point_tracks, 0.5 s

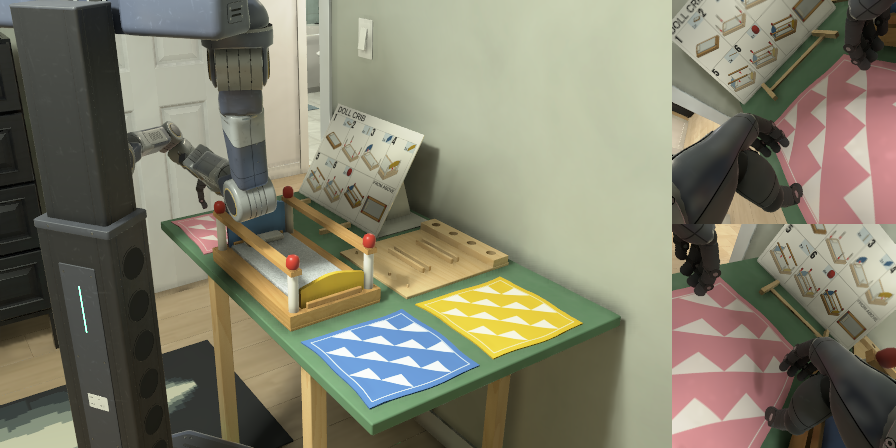R -244 1 1861, 3 91 41, 76 -29 58, 51, tips 15 14 124, 21 80 125, 4 80 126, -13 81 121, -27 83 109. L -343 -62 2010, 4 91 41, -94 17 -31, 52, tips 14 -13 124, 21 -80 126, 4 -80 125, -13 -80 121, -28 -82 109. Base. Camera 783, 0 -92 -40
0: (239.1, 181.2, 1.812)
1: (231.9, 227.3, 1.841)
2: (254.1, 219.6, 1.882)
3: (0.015, 0.014, 0.124)
4: (0.021, 0.080, 0.125)
5: (0.004, 0.080, 0.126)
6: (-0.013, 0.081, 0.121)
7: (-0.027, 0.083, 0.109)
10: (211.1, 161.8, 1.961)
11: (203.2, 203.5, 1.999)
12: (227.9, 199.4, 2.021)
13: (0.014, -0.013, 0.124)
14: (0.021, -0.080, 0.126)
15: (0.004, -0.080, 0.125)
16: (-0.013, -0.080, 0.121)
17: (-0.028, -0.082, 0.109)
base: (0.000, 0.000, 0.000)

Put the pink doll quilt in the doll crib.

0: (239.6, 184.3, 1.815)
1: (232.4, 230.3, 1.844)
2: (254.6, 222.5, 1.885)
6: (-0.013, 0.080, 0.121)
10: (211.3, 164.4, 1.964)
11: (203.4, 206.0, 2.002)
12: (228.1, 201.9, 2.024)
17: (-0.028, -0.081, 0.110)
